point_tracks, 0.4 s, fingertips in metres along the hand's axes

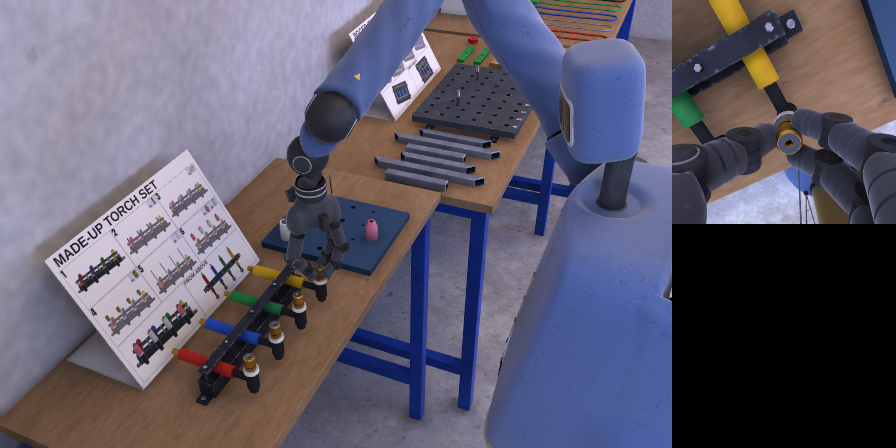R -37 89 1451, 5 81 58, 84 -35 41, 7, tips 0 -15 176, 15 15 178, -15 13 177. Base. Camera 998, -5 -81 -58
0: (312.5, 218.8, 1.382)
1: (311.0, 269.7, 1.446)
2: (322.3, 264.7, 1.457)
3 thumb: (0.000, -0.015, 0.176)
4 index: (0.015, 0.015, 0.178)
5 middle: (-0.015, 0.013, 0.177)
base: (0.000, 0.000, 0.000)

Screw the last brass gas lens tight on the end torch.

0: (312.4, 217.7, 1.385)
1: (311.9, 265.5, 1.457)
2: (321.4, 266.5, 1.452)
3 thumb: (0.000, -0.003, 0.171)
4 index: (0.015, 0.005, 0.174)
5 middle: (-0.015, 0.006, 0.174)
